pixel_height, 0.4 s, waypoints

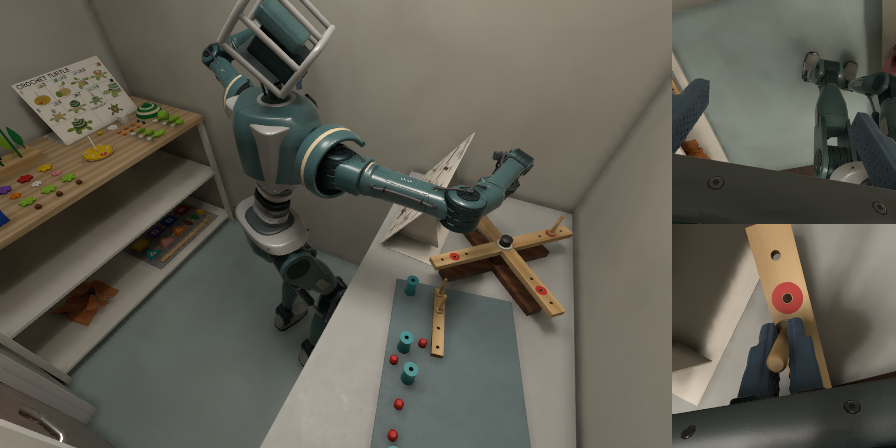R 472 713 802, -6 95 31, 98 0 19, 9. L -177 514 1283, 0 100 1, 60 1 -80, 110. Base. Camera 865, 0 71 70, 100 0 0

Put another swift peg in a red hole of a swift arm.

R479198148500500500491 L290080351 B500500500
